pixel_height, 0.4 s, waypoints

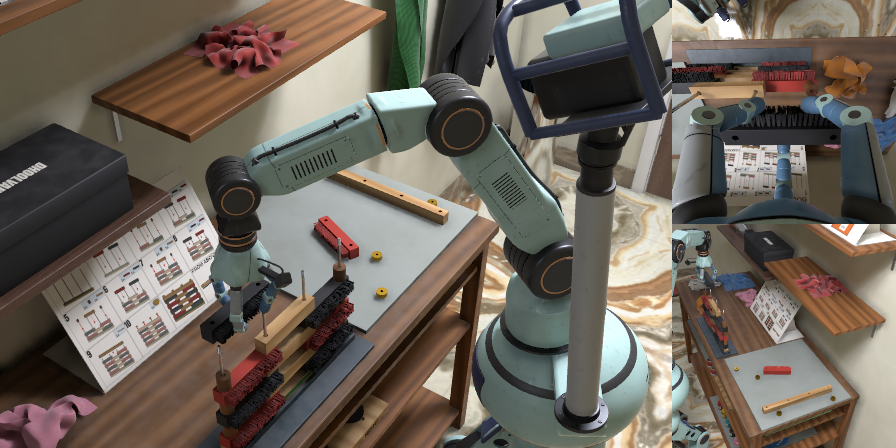R -159 957 997, 0 100 -1, -92 -1 -40, 52, tips 0 -33 146, 28 14 145, -33 19 146. Base. Camera 1289, 0 61 79, 100 1 0

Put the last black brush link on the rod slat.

R248318319500500500486t500504499i494500498m511494497 B500500500
